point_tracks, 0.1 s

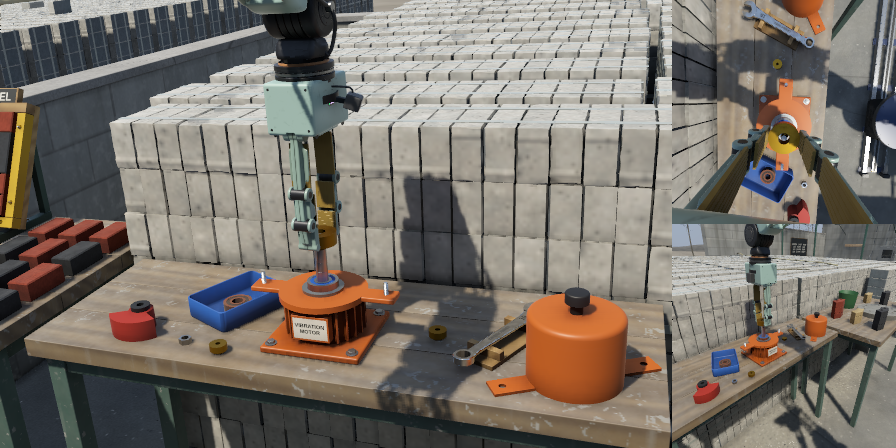R -28 6 1191, 7 94 34, -44 34 -83, 56. Camera 1402, -7 -94 -34
0: (311.1, 153.8, 1.151)
1: (328.1, 218.8, 1.223)
2: (306.4, 235.1, 1.160)

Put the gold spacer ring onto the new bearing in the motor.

0: (312.3, 169.5, 1.159)
1: (328.0, 233.9, 1.227)
2: (309.1, 248.9, 1.172)
